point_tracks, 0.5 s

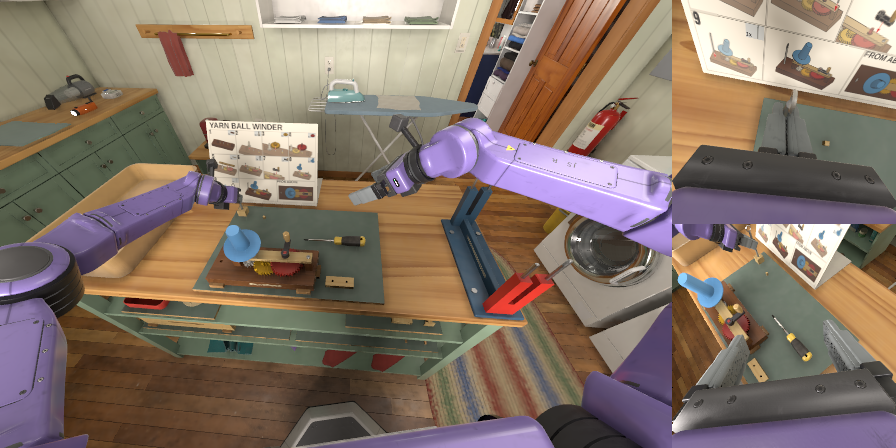R 74 -87 525, -61 16 78, 57 -59 57, 94. L -348 -90 790, 4 1 100, 100 5 -4, 6. Base. Head -6 46. Camera 594, 0 -70 -72
0: (411.1, 167.4, 0.431)
1: (353.8, 198.6, 0.492)
2: (377.8, 174.4, 0.557)
10: (216.9, 192.5, 0.670)
11: (239.9, 197.5, 0.789)
12: (232.6, 197.2, 0.791)
base: (0.000, 0.000, 0.000)
head: (-0.108, 0.800)

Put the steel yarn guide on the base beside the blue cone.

0: (411.1, 167.4, 0.431)
1: (353.7, 198.6, 0.492)
2: (377.8, 174.3, 0.557)
10: (208.3, 183.8, 0.624)
11: (233.1, 190.4, 0.744)
12: (227.2, 190.2, 0.744)
